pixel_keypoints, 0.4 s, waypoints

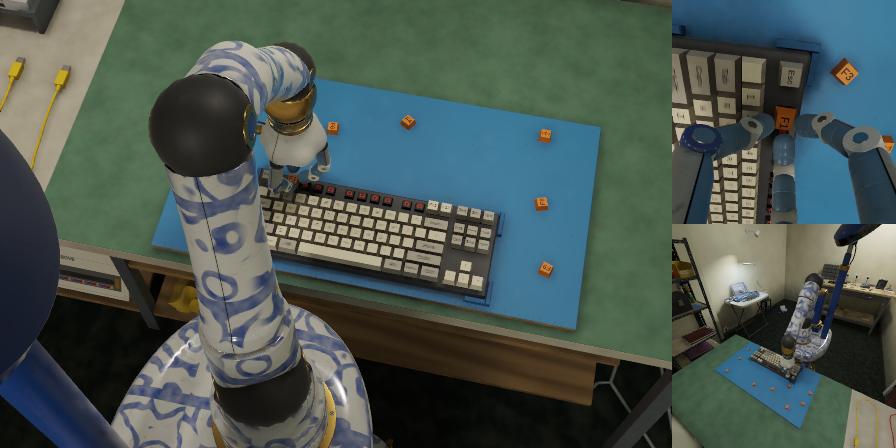R -56 -71 1409, 2 46 89, 59 -72 36, 13, tips 0 -18 147, 15 10 147, -7 4 146. Base. Camera 2132, -3 -46 -89

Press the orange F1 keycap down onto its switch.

R456359500453441499469412501t500500499i501499500m492504501 B500500500
